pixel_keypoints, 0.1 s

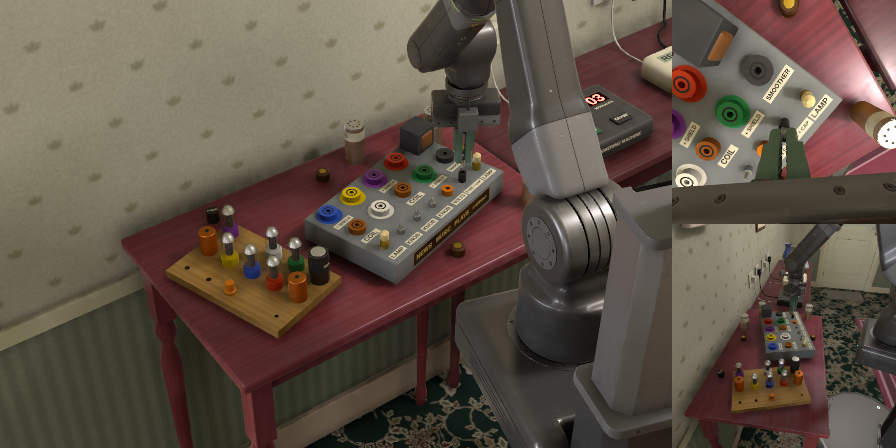R 218 -119 1920, 3 78 63, 100 -4 0, 4. Camera 2025, -3 -78 -63

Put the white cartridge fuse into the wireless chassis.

R628308500620397500631396500
